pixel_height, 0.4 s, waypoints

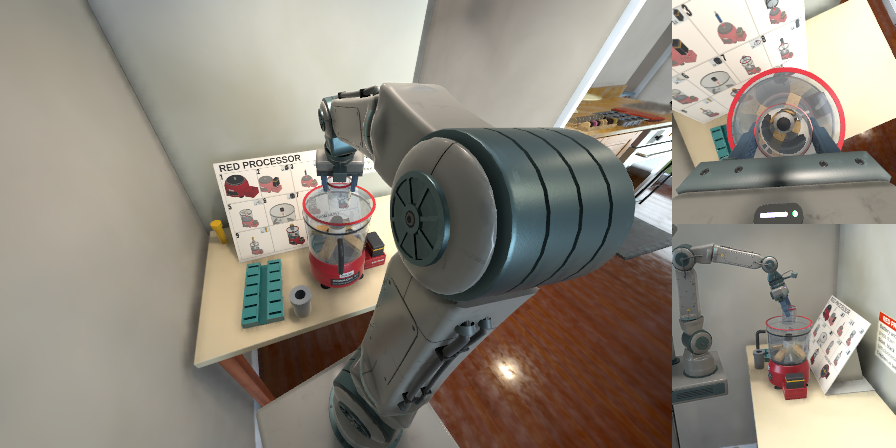R 9 332 537, 0 93 38, 100 0 -1, 66. Base. Camera 684, 0 66 75, 100 0 0

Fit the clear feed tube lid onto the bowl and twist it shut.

R337186350500500500490
